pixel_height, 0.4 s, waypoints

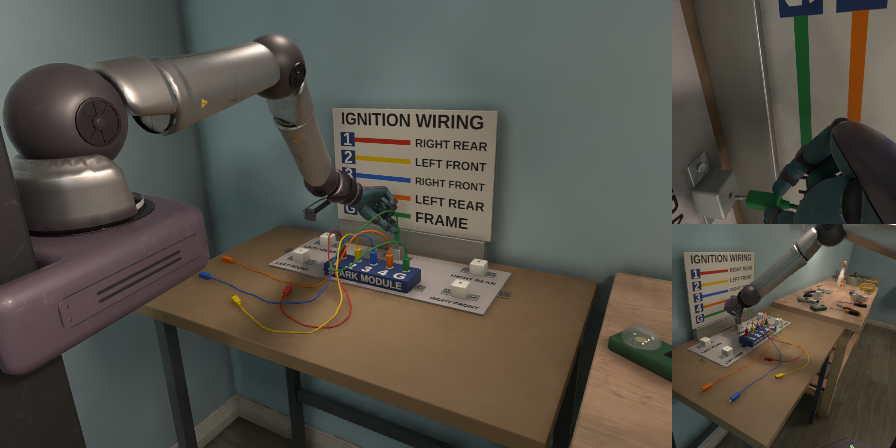R 119 417 1149, 69 70 -17, 30 -6 95, 2, tips 15 35 124, 16 59 125, 6 45 64, -10 42 58, -21 41 52. Base. Camera 503, -2 33 94, 100 5 0

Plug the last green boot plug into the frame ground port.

R392229078500500500498t500506499i501494498m500499499r500500499l500501500 B500500500
